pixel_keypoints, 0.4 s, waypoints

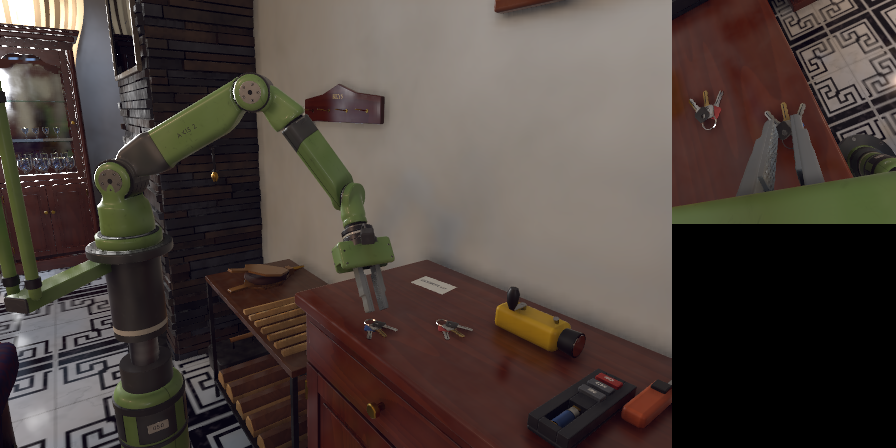R 78 165 769, 22 93 -29, -92 10 -38, 19. Camera 1216, 1 -96 -26

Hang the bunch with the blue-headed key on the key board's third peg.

R534566467558659464540665465
